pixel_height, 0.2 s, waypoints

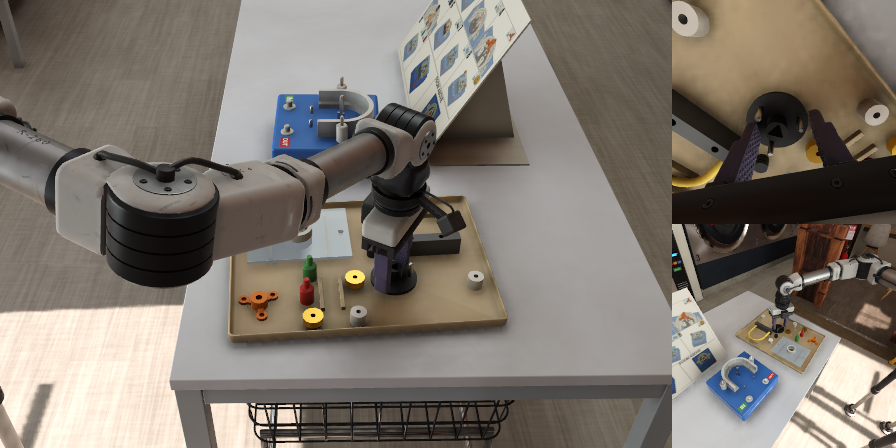R 81 722 765, -1 100 1, -48 0 -88, 52. Base. Camera 750, 0 64 77, 100 0 0

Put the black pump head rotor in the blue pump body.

R391269028500501500500 B500500500
